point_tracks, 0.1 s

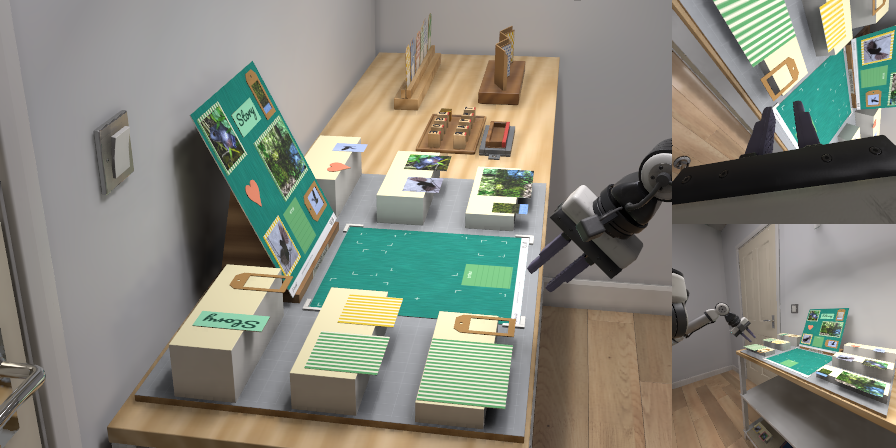R 282 66 1332, -55 59 59, -70 -71 6, 24. Base. Camera 746, -3 -91 -41
0: (609.3, 219.3, 1.261)
1: (556.9, 283.9, 1.330)
2: (533.6, 260.4, 1.333)
base: (0.000, 0.000, 0.000)

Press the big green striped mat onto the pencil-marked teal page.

0: (609.8, 249.4, 1.231)
1: (549.3, 312.3, 1.295)
2: (526.5, 288.0, 1.293)
